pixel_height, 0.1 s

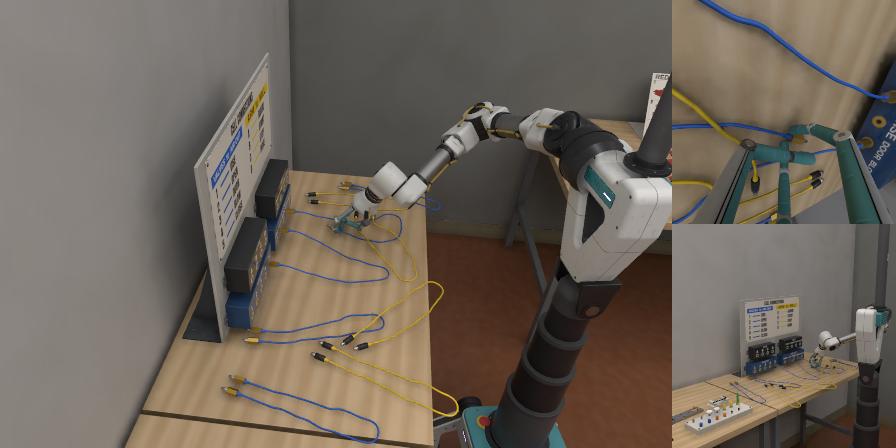R 50 1043 1320, -42 86 27, -73 -50 46, 35, tips 0 41 169, 14 8 199, -13 8 200. Base. Camera 1052, 2 61 79, 100 -3 0

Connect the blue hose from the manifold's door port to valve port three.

R340230009500500500488t500500500i487493497m513492496 B500500500
